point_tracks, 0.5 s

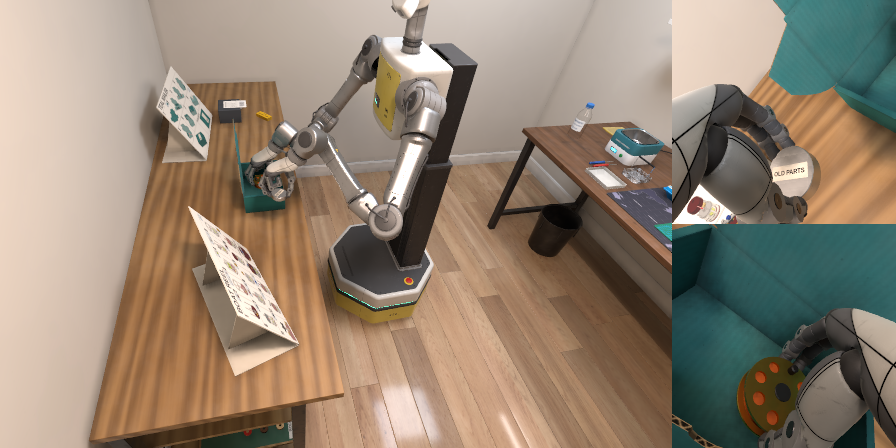R -307 -184 1599, -5 72 69, -96 14 -23, 68, tips 12 9 134, 26 93 135, 7 93 136, -11 46 60. L -196 -108 1307, -7 81 58, 100 7 2, 45, tips 13 -18 134, 26 -80 135, 7 -79 134, -11 -47 60. Base. Camera 1022, 6 -72 -69
0: (259.5, 154.9, 1.516)
1: (272.4, 177.8, 1.609)
2: (251.2, 180.3, 1.589)
3: (0.012, 0.009, 0.134)
4: (0.026, 0.093, 0.135)
5: (0.007, 0.093, 0.136)
6: (-0.011, 0.046, 0.060)
10: (276.9, 159.7, 1.237)
11: (287.2, 192.1, 1.307)
12: (268.2, 190.7, 1.306)
13: (0.013, -0.018, 0.134)
14: (0.026, -0.080, 0.135)
15: (0.007, -0.079, 0.134)
16: (-0.011, -0.047, 0.060)
base: (0.000, 0.000, 0.000)

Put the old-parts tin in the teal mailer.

0: (259.9, 157.6, 1.525)
1: (272.8, 180.2, 1.618)
2: (251.4, 182.7, 1.597)
3: (0.012, 0.007, 0.134)
4: (0.026, 0.094, 0.135)
5: (0.007, 0.094, 0.136)
6: (-0.011, 0.045, 0.061)
10: (276.9, 159.7, 1.236)
11: (285.1, 191.9, 1.307)
12: (270.3, 190.9, 1.306)
13: (0.013, -0.034, 0.131)
14: (0.025, -0.073, 0.134)
15: (0.007, -0.072, 0.132)
